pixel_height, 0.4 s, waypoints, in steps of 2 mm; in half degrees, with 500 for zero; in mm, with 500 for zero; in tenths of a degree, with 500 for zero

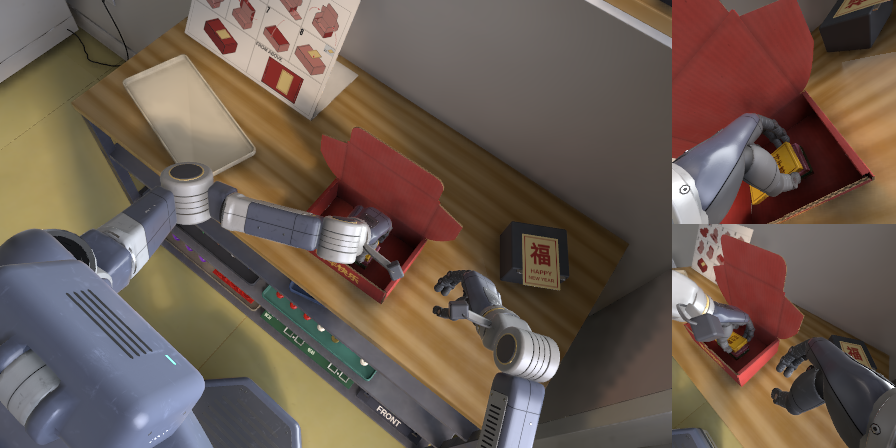R 261 921 310, -41 90 13, 31 1 95, 24, tips 15 27 124, 24 67 125, 7 67 125, -10 40 66, -22 39 60. L 146 1012 451, 0 100 0, -59 0 -81, 45, tips 16 -15 125, 23 -76 125, 7 -75 125, -10 -43 55, -22 -42 51. Base. Camera 1889, 7 89 44, 100 -8 0

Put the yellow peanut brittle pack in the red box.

R440298484500500500500t500500500i500500500m500500500r500500499l500500499 L368247434500500500485t500492499i500504500m500504500r500501500l500500500 B500500500
